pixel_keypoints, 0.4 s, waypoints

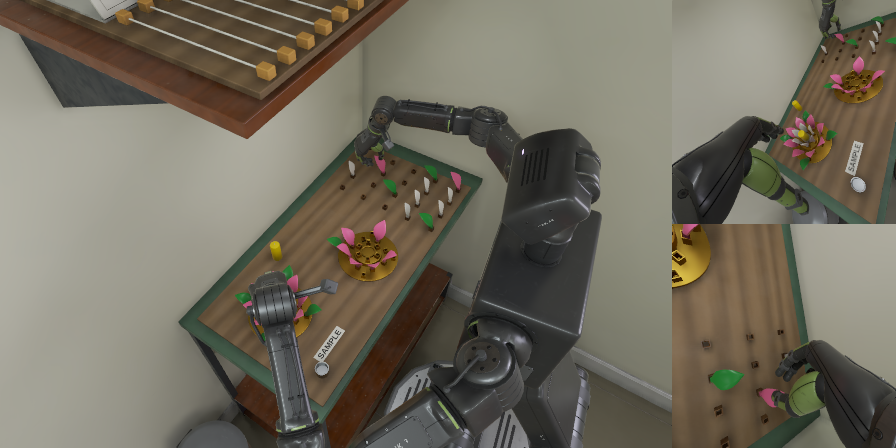R 130 -214 1542, 41 36 84, -90 31 31, 20, tips 14 29 124, 24 64 125, 6 65 126, -10 41 66, -21 39 60. L -113 177 996, 4 63 78, 31 73 -61, 96, tips 15 12 123, 21 -106 124, 4 -106 125, -13 -107 122, -28 -104 102. Base. Camera 1192, -4 -63 -78

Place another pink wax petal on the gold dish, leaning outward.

R520355532541385520528387528t500500500i500500500m500500500r500500499l500500500 L439577500t500500500 B500500500
